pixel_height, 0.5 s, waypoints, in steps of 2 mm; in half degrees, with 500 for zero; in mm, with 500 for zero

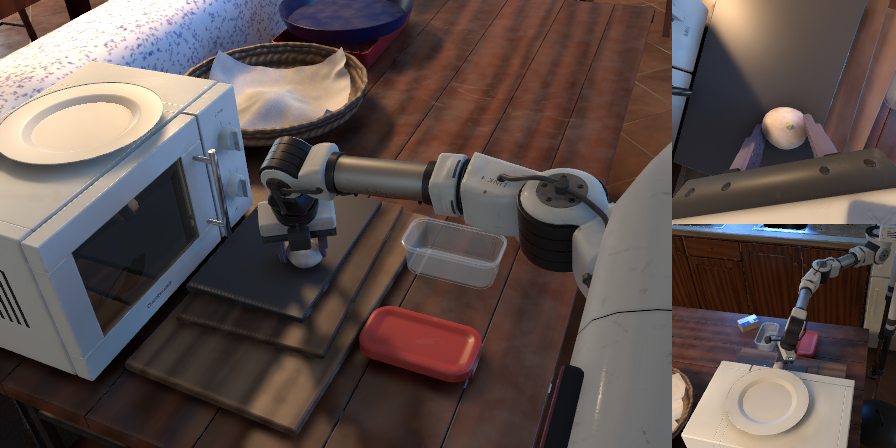R -99 715 863, -2 94 34, 100 -1 9, 52. Camera 1561, -4 61 79, 100 6 0

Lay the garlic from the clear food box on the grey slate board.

R301242432500500499548
